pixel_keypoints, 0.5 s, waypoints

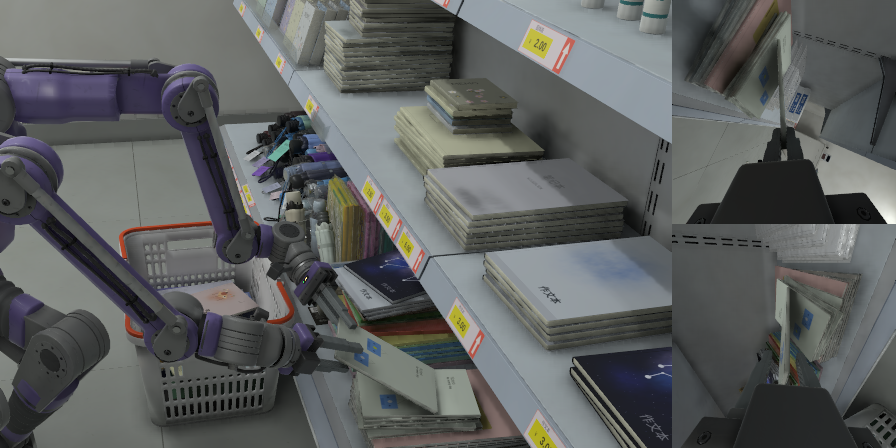R 21 230 1483, 72 21 66, -54 77 34, 34. L 21 188 1579, 51 62 -59, 54 -77 -35, 7. Camera 1040, 3 -90 -43

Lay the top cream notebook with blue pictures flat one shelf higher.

R460684500515690504509703496 L479585500513645501508657499
